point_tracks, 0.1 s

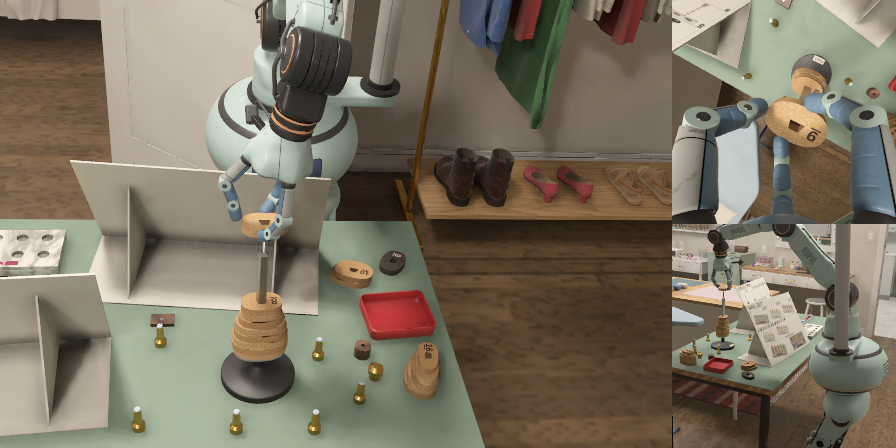R -113 -9 1151, -35 77 54, 94 26 24, 44, tips 0 -26 145, 29 14 146, -29 13 146. Base. Camera 991, 9 -81 -58
0: (281.6, 147.0, 1.087)
1: (232.9, 210.8, 1.144)
2: (276.5, 222.7, 1.159)
3: (0.000, -0.026, 0.145)
4: (0.029, 0.014, 0.146)
5: (-0.029, 0.013, 0.146)
base: (0.000, 0.000, 0.000)

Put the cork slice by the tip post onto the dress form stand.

0: (281.6, 158.1, 1.096)
1: (238.4, 222.3, 1.155)
2: (271.5, 231.2, 1.167)
4: (0.021, 0.013, 0.144)
5: (-0.021, 0.012, 0.144)
